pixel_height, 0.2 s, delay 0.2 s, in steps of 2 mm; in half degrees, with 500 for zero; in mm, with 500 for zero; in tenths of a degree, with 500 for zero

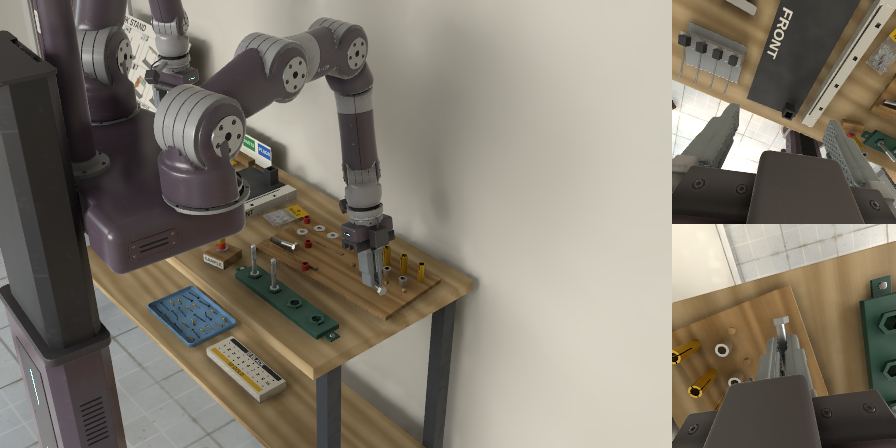R 73 941 1358, 11 97 -20, -80 -3 -60, 9. L -352 767 1736, 0 100 0, 83 0 -55, 94. Base. Camera 1749, 0 52 86, 100 0 0

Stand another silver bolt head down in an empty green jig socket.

R360278405518470512491 L179118491 B500500500
